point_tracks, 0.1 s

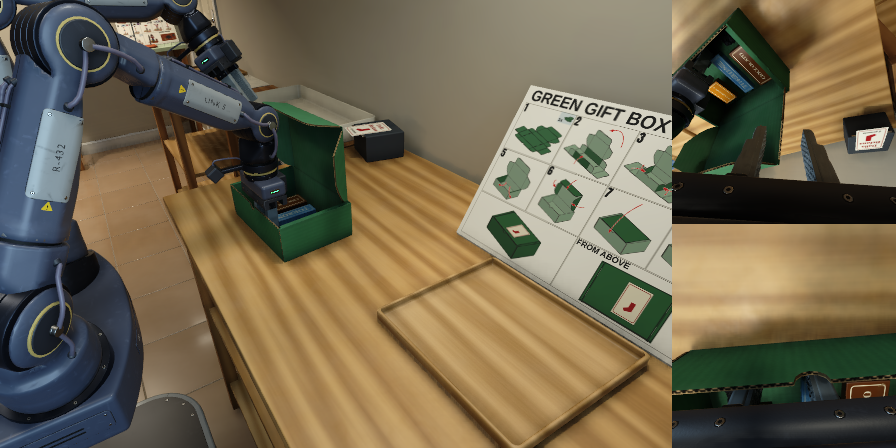R -138 11 889, 4 87 50, -54 -40 74, 38. L -190 -270 943, 55 74 37, 13 -52 84, 36. Base. Camera 478, -6 -85 -52
0: (260.2, 174.0, 0.829)
1: (273.7, 234.2, 0.868)
2: (261.5, 222.7, 0.910)
10: (210.3, 48.4, 0.898)
11: (250.8, 94.4, 0.966)
12: (243.0, 101.7, 0.919)
base: (0.000, 0.000, 0.000)

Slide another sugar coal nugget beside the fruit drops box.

0: (260.3, 175.6, 0.830)
1: (273.8, 235.6, 0.869)
2: (261.7, 224.0, 0.911)
10: (210.1, 48.4, 0.898)
11: (250.6, 94.4, 0.966)
12: (242.8, 101.6, 0.919)
